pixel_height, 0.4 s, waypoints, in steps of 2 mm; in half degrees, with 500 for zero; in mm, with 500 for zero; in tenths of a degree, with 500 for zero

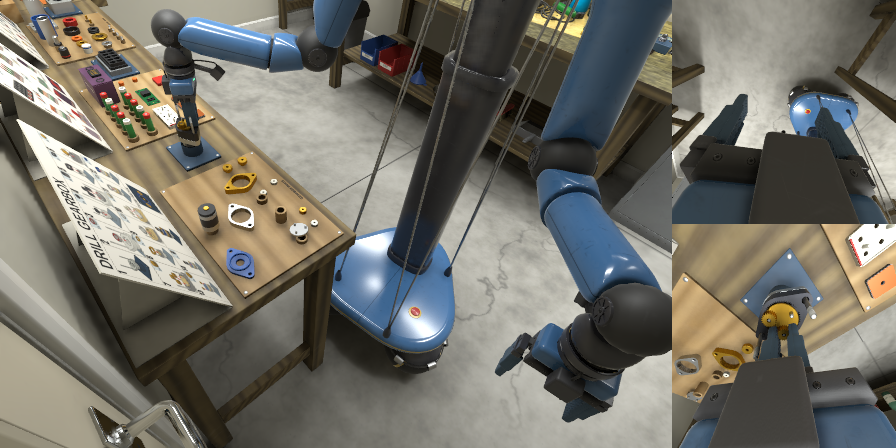R -334 572 844, 0 100 0, -20 0 98, 14. L 345 560 183, 0 100 0, -79 0 61, 94. Base. Camera 1484, 6 75 66, 100 -7 0

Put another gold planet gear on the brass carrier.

R191118456500500500515 L535386462 B500500500
